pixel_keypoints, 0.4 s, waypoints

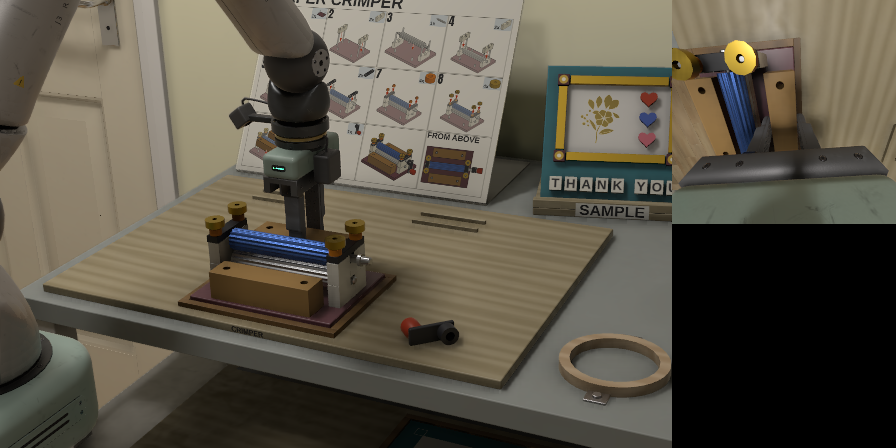R -36 14 1397, 4 92 38, 46 -35 81, 34. Camera 611, -5 -92 -38

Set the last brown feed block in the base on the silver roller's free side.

R465393503461540505479518502
